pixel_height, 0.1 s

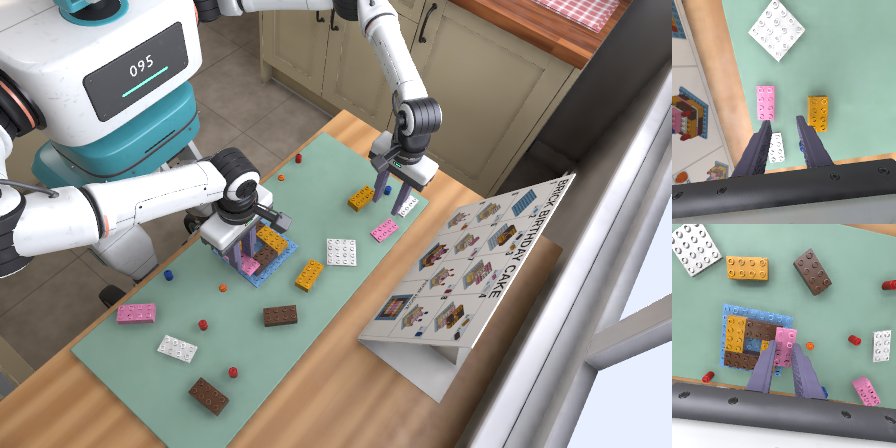R -90 793 414, -1 100 0, -58 -1 -81, 24. L 210 804 575, -1 100 0, -78 0 62, 40. Base. Camera 866, 10 84 53, 99 -12 0

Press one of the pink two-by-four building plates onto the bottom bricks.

R248250070501505499476 L403196061500500499500 B500500500
